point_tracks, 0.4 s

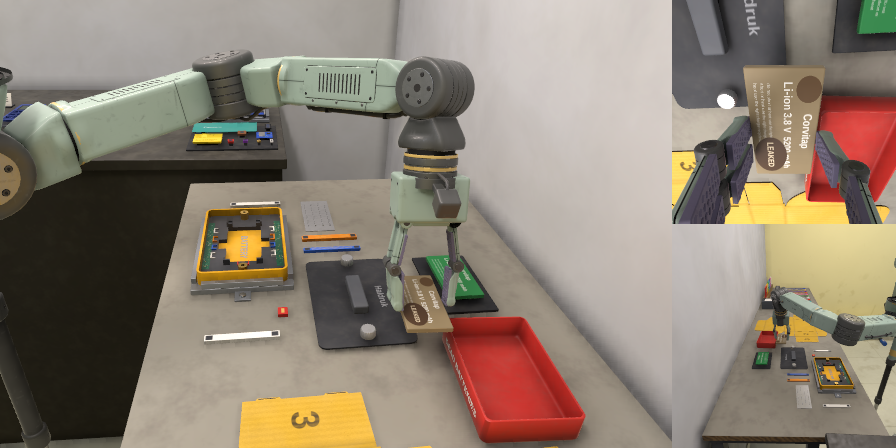R 108 84 645, -2 97 23, 100 0 9, 55. Base. Camera 459, 3 -88 -47
0: (427.3, 195.9, 0.618)
1: (392.0, 290.5, 0.641)
2: (450.5, 289.8, 0.648)
base: (0.000, 0.000, 0.000)

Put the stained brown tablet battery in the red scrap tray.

0: (506.4, 228.0, 0.567)
1: (468.6, 329.1, 0.593)
2: (524.8, 327.8, 0.598)
